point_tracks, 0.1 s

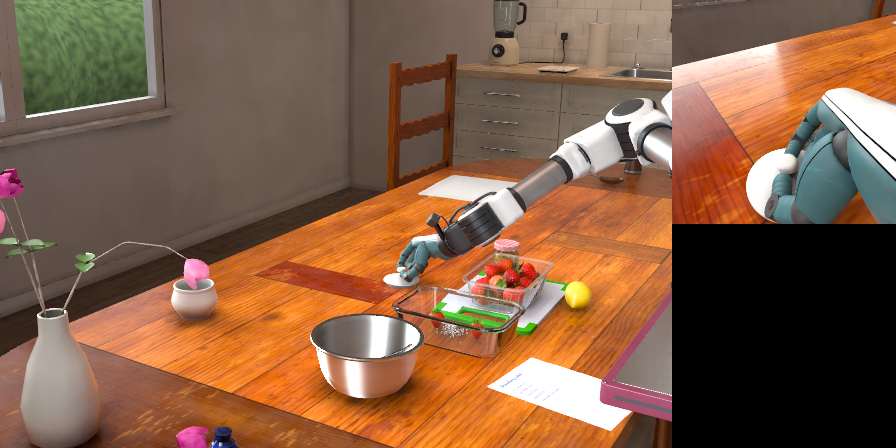R 137 114 1839, -60 77 21, -12 -35 93, 7, tips 18 32 106, 18 64 108, 7 44 69, -10 40 61. Camera 643, 0 -96 -28
0: (433.4, 233.1, 1.814)
1: (399.7, 278.2, 1.827)
2: (397.4, 273.2, 1.851)
3: (0.018, 0.032, 0.106)
4: (0.018, 0.064, 0.108)
5: (0.007, 0.044, 0.069)
6: (-0.010, 0.040, 0.061)

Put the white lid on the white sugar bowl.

0: (433.4, 231.1, 1.813)
1: (399.5, 275.9, 1.827)
2: (397.5, 271.6, 1.848)
3: (0.018, 0.034, 0.105)
4: (0.019, 0.061, 0.107)
5: (0.007, 0.044, 0.068)
6: (-0.010, 0.041, 0.059)
